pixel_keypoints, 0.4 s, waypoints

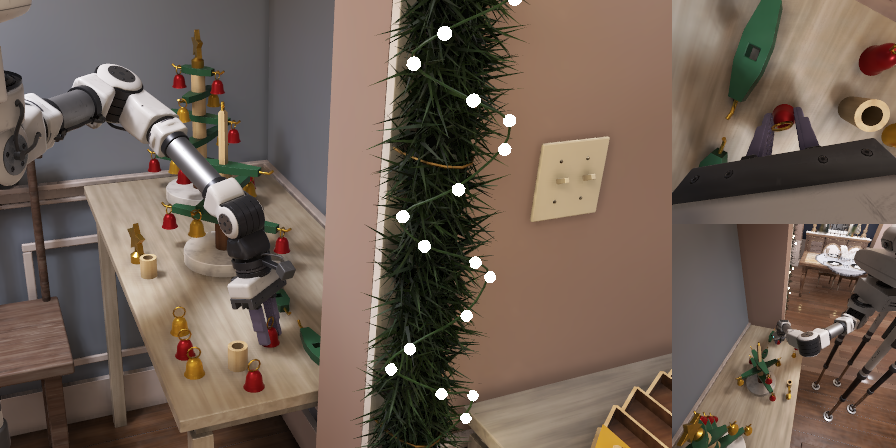R -120 198 1450, 19 94 29, -46 34 -82, 28. Base. Camera 800, 4 -91 -41

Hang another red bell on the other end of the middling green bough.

R416513516433595519433602534 B500500500
